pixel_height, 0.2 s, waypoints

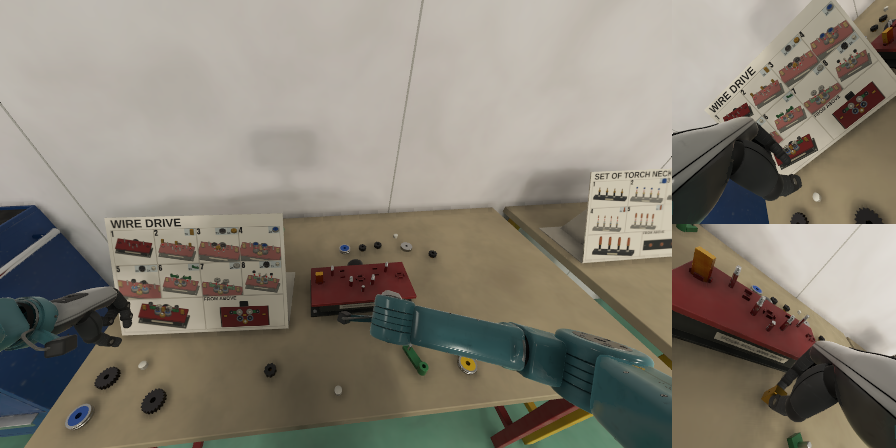R 120 561 321, 0 100 0, 39 0 92, 1, tips 15 35 124, 16 57 125, 6 44 72. L -409 437 235, 1 100 0, 11 0 -99, 9, tips 15 -29 125, 16 -64 126, 6 -43 74. Base. Camera 600, 0 61 79, 100 0 0

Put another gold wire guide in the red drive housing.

R385314070500495500499t501511497i502489496m500500497 L119330163500500500501t500501500i499501500m500500500 B500500500
